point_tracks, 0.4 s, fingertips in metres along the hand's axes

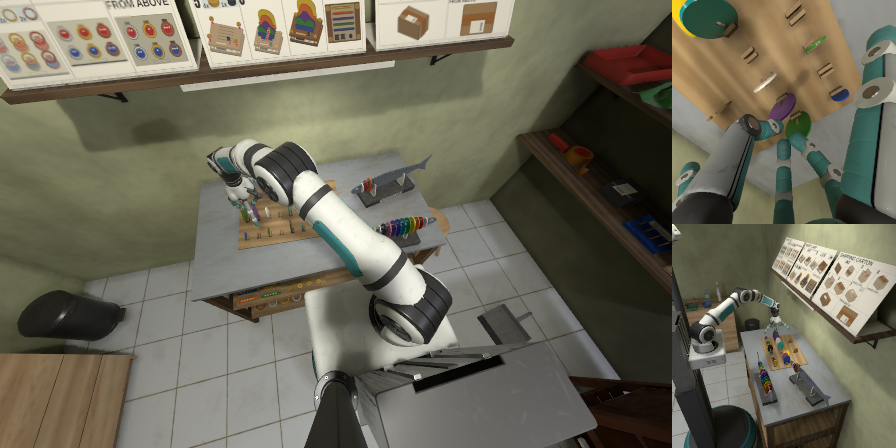R -369 -85 945, -1 47 88, -98 16 -9, 13, tips 0 -15 146, 112 -37 129, 8 12 146, -9 12 147, -113 -37 129. Base. Head -14 59. Camera 896, 0 -51 -86
0: (236.7, 185.2, 0.840)
1: (251.5, 202.3, 0.947)
2: (243.5, 203.4, 0.944)
3 thumb: (0.000, -0.015, 0.146)
4 index: (0.112, -0.037, 0.129)
5 middle: (0.008, 0.012, 0.146)
6 ring: (-0.009, 0.012, 0.147)
7 little: (-0.113, -0.037, 0.129)
base: (0.000, 0.000, 0.000)
head: (-0.243, 1.032)

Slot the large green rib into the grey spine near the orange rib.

0: (226.5, 188.2, 0.843)
1: (242.3, 204.8, 0.950)
2: (234.2, 206.0, 0.947)
3 thumb: (0.000, -0.014, 0.147)
4 index: (0.112, -0.036, 0.129)
6 ring: (-0.008, 0.011, 0.147)
